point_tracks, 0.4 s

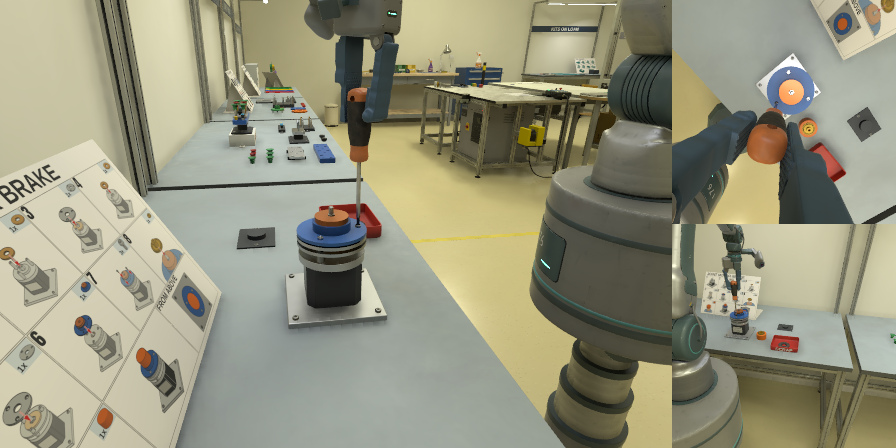R 24 -158 589, -3 93 36, -69 -28 67, 31. Base. Camera 376, 0 -92 -38
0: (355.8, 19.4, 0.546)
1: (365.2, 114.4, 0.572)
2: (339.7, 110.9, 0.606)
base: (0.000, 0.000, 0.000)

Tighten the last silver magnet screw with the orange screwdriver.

0: (357.4, 20.5, 0.546)
1: (362.4, 115.2, 0.575)
2: (345.1, 111.7, 0.606)
